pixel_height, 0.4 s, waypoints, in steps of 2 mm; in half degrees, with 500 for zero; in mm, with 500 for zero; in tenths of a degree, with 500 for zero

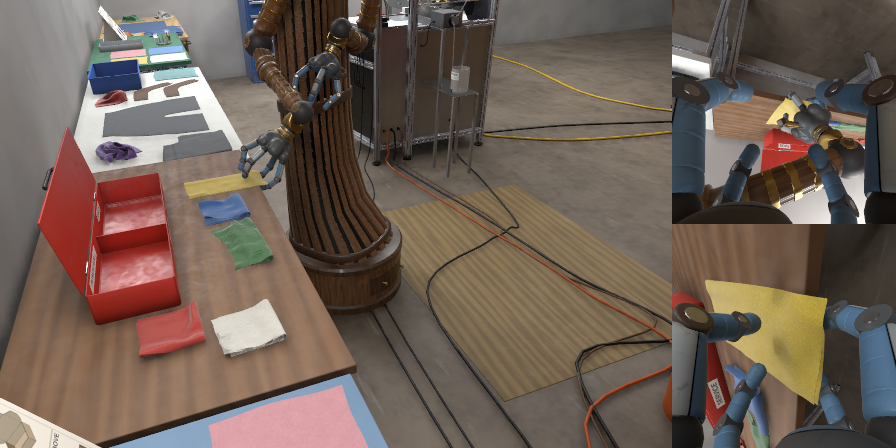R -322 735 1600, -67 71 -24, 71 50 -50, 84, tips 0 -48 177, 55 2 179, 2 55 179, -45 0 177. L -111 550 1872, -43 81 -41, 90 42 -12, 99, tips 0 60 179, 59 0 179, 0 -59 179, -60 0 179. Base. Camera 1599, -2 51 86, 100 3 0

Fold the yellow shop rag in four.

R252172436499500499474t500506499i481498496m499481496r507500499 L311098524500500500501t500500500i500500500m500500500r499500500 B500500500
